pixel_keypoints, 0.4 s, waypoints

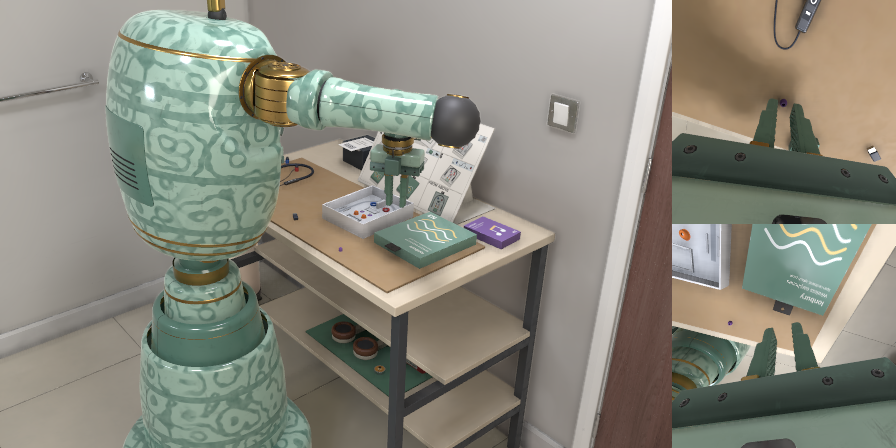R 134 -53 1631, 1 90 44, 94 15 -32, 20. L -194 -106 1992, 1 89 46, 77 29 -57, 17. Base. Camera 844, -1 -89 -45

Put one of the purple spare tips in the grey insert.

R560388500 L426390504433453505424448505
